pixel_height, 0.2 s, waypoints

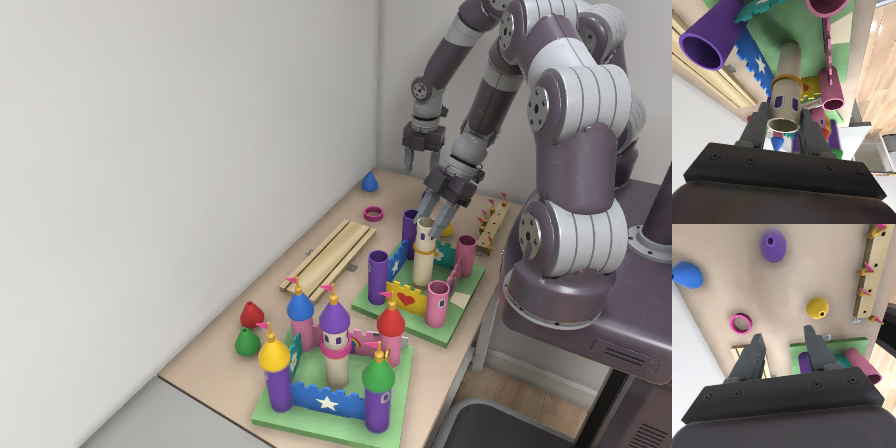R 200 614 1064, -1 100 0, 89 1 -46, 55. L 175 596 798, -43 87 -25, 48 -1 -88, 42. Base. Camera 784, -2 59 81, 100 3 0

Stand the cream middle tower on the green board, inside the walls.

L427227182500500500498 B500500500
